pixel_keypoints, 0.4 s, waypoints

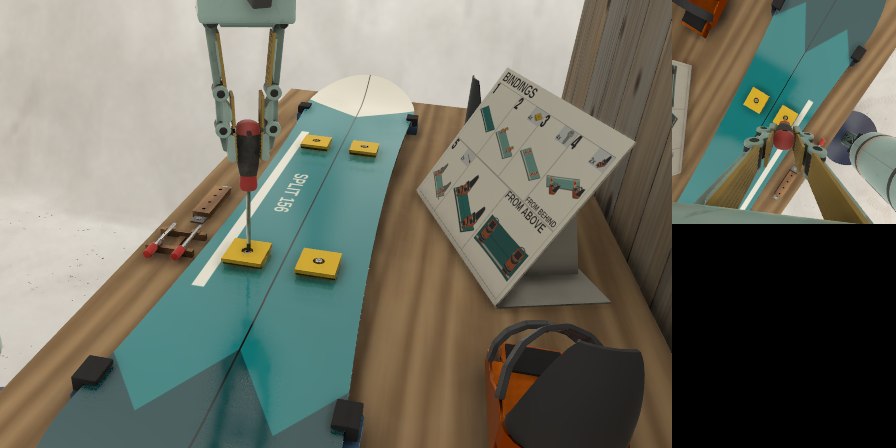R -123 -115 856, -4 89 46, -97 7 -22, 31. Base. Camera 483, 7 -89 -46

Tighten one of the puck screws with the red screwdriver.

R410252504428383494398379513 B500500500
